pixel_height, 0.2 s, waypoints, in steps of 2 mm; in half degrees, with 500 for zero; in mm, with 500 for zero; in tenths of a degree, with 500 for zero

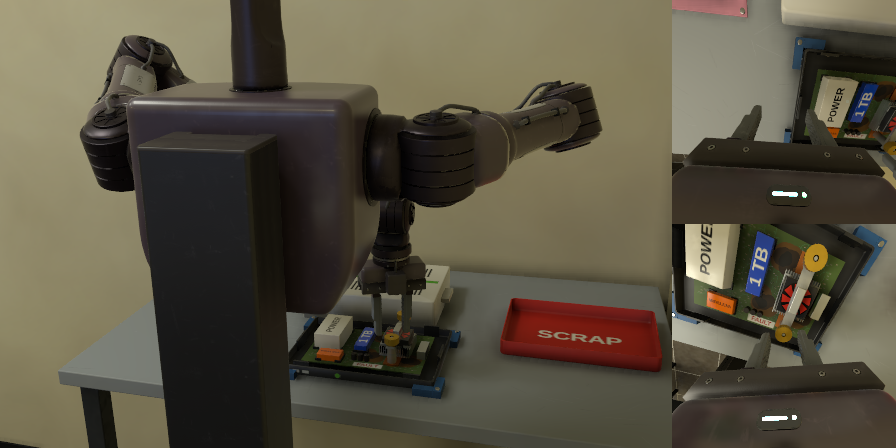R 81 570 1212, 0 100 0, 99 0 15, 39. L -111 565 1341, 0 100 0, 96 0 -29, 64. Base. Camera 1503, -1 30 95, 100 3 0

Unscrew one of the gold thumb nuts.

R391327464500509500500 L286296469 B500500500
